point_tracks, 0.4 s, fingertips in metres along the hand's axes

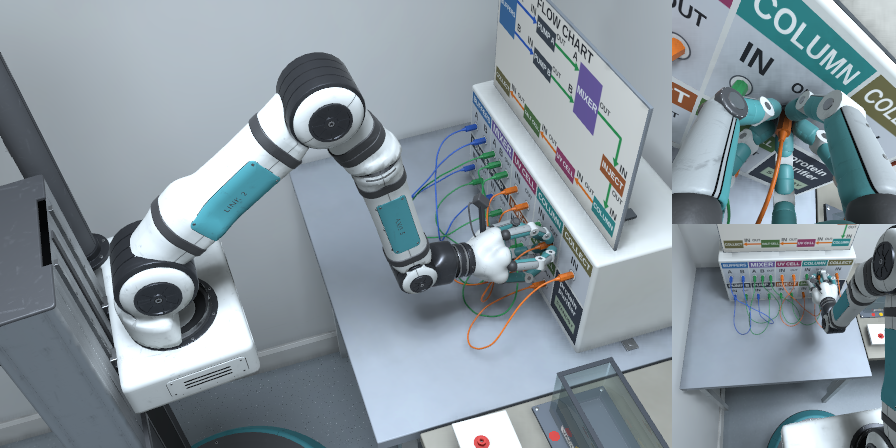R 373 40 1311, 96 -14 25, 24 87 -43, 18, tips 0 -18 145, 15 -5 144, 10 14 145, -10 14 144, -16 -5 145. Camera 1170, -10 -69 -72
0: (482.5, 255.4, 1.281)
1: (539.6, 235.9, 1.319)
2: (547.3, 254.8, 1.303)
3 thumb: (0.000, -0.018, 0.145)
4 index: (0.015, -0.005, 0.144)
5 middle: (0.010, 0.014, 0.145)
6 ring: (-0.010, 0.014, 0.144)
7 little: (-0.016, -0.005, 0.145)

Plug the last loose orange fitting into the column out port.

0: (479.5, 256.2, 1.280)
1: (535.4, 233.3, 1.321)
2: (545.9, 259.0, 1.298)
3 thumb: (0.000, -0.024, 0.147)
4 index: (0.027, -0.009, 0.148)
5 middle: (0.015, 0.020, 0.147)
6 ring: (-0.013, 0.018, 0.147)
7 little: (-0.021, -0.007, 0.147)
